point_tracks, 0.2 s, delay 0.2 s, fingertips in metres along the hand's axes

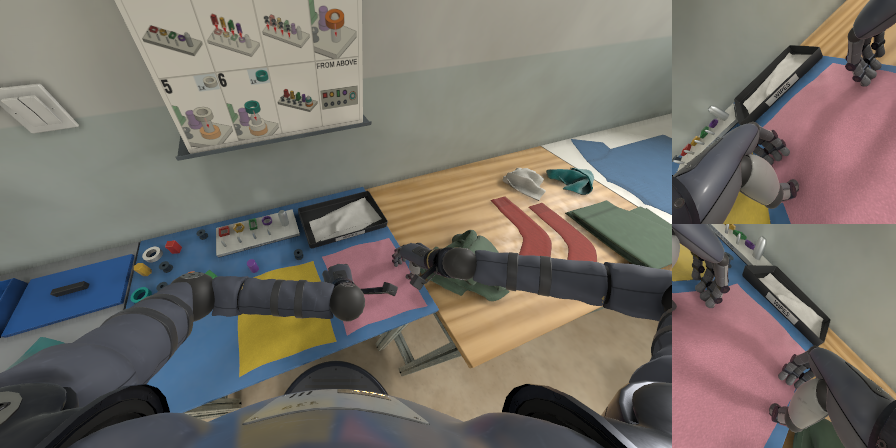R 211 143 707, -2 62 79, -49 -69 53, 36, tips 14 21 124, 21 72 125, 4 72 125, -13 73 122, -28 75 110. L 23 190 671, 2 61 79, 17 78 -60, 36, tips 14 -21 124, 21 -72 125, 4 -72 125, -12 -73 122, -28 -75 109. Base. Head 0 52. Camera 660, 0 -62 -79
0: (413.1, 248.2, 0.613)
1: (407.8, 275.5, 0.693)
2: (396.3, 261.4, 0.722)
3 thumb: (0.014, 0.021, 0.124)
4 index: (0.021, 0.072, 0.125)
5 middle: (0.004, 0.072, 0.125)
6 ring: (-0.013, 0.073, 0.122)
7 little: (-0.028, 0.075, 0.110)
10: (343.2, 268.8, 0.575)
11: (344.6, 295.7, 0.654)
12: (341.1, 277.9, 0.687)
13 thumb: (0.014, -0.021, 0.124)
14 index: (0.021, -0.072, 0.125)
15 middle: (0.004, -0.072, 0.125)
16 ring: (-0.012, -0.073, 0.122)
17 little: (-0.028, -0.075, 0.109)
base: (0.000, 0.000, 0.000)
head: (0.000, 0.907)

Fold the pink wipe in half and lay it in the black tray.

0: (413.1, 249.0, 0.616)
1: (406.2, 274.2, 0.700)
2: (397.8, 263.8, 0.721)
3 thumb: (0.016, 0.035, 0.122)
4 index: (0.021, 0.066, 0.124)
5 middle: (0.004, 0.070, 0.124)
6 ring: (-0.013, 0.067, 0.122)
7 little: (-0.028, 0.069, 0.110)
10: (343.0, 269.7, 0.579)
11: (343.7, 293.4, 0.663)
12: (341.4, 281.4, 0.686)
13 thumb: (0.016, -0.036, 0.121)
14 index: (0.021, -0.064, 0.124)
15 middle: (0.004, -0.068, 0.124)
16 ring: (-0.012, -0.067, 0.122)
17 little: (-0.027, -0.069, 0.109)
head: (0.001, 0.907)
